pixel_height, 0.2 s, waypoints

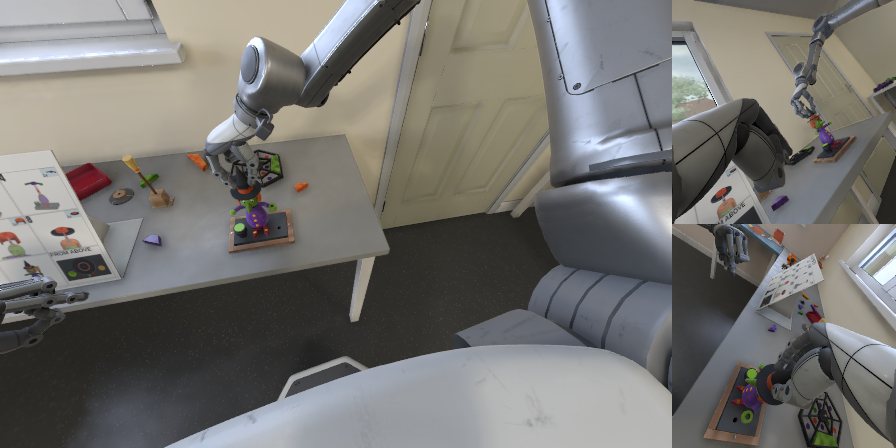R -206 364 392, 1 100 -1, -100 1 1, 21, tips 15 29 134, 26 65 135, 6 68 136, -11 47 60. L -442 408 149, 45 62 64, -30 78 -55, 0, tips 23 -48 87, 19 -52 134, 7 -47 80, -11 -44 71. Base. Camera 551, 0 80 60, 100 0 0

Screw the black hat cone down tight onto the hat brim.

R239179187501559500485t502520494i498492497m500489496r500500500 L076297142500500500500t500499500i500500500m500500501r500500500 B500500500
